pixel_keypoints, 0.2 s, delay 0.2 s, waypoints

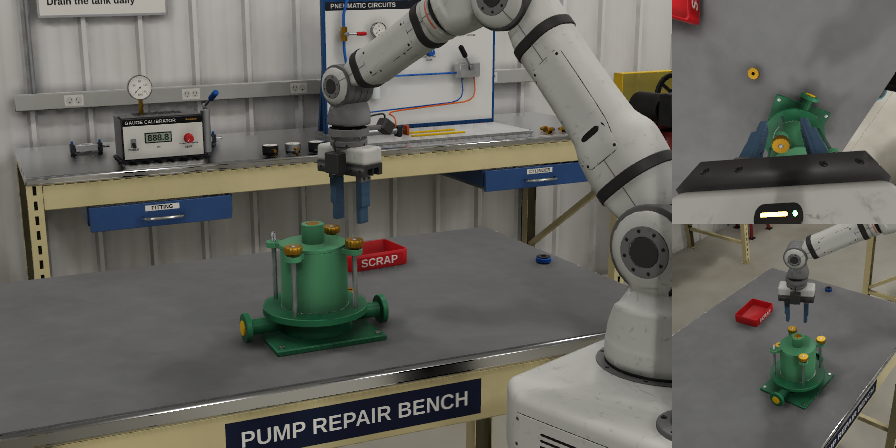R 25 -18 1647, 2 97 24, 72 15 -68, 46. Camera 544, -2 -97 -23

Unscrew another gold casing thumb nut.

R511366465506465472520477458
